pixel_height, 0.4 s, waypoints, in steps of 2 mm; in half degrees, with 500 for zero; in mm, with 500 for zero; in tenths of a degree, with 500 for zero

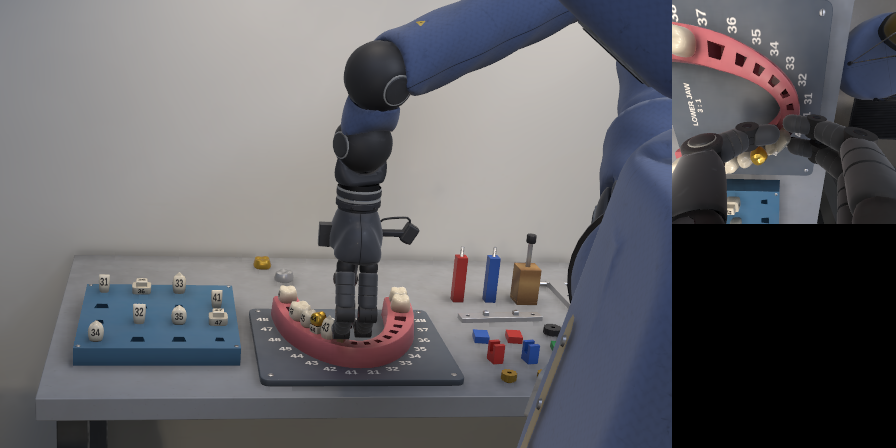R 55 562 1328, 0 100 1, 11 1 -99, 6, tips 0 -17 159, 15 8 159, -15 15 160. Base. Camera 1420, 2 30 95, 100 -7 0

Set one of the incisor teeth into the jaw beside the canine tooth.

R347336423500500500494t500503499i500501500m500496498 B500500500
